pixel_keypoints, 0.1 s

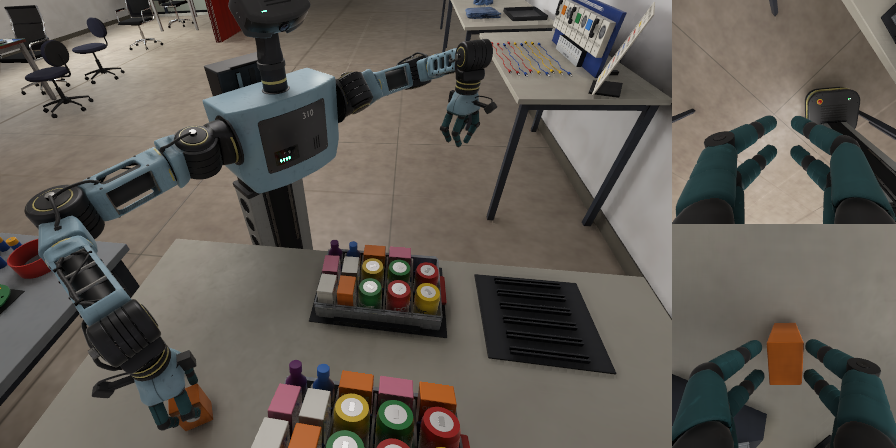R -274 315 607, 6 76 65, -38 -59 72, 45, tips 18 -30 131, 19 30 131, -19 30 131, -19 -30 131. L 349 -247 971, 6 75 66, -82 41 -39, 14, tips 18 15 131, 19 -15 131, -19 -16 131, -19 15 131. Base. Camera 703, -6 -75 -66

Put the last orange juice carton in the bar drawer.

R320712500348781507346739494t500506500i500495500m500495500r500505500 L628309500615374498625367502i500500500m500500500r500500500 B500500500
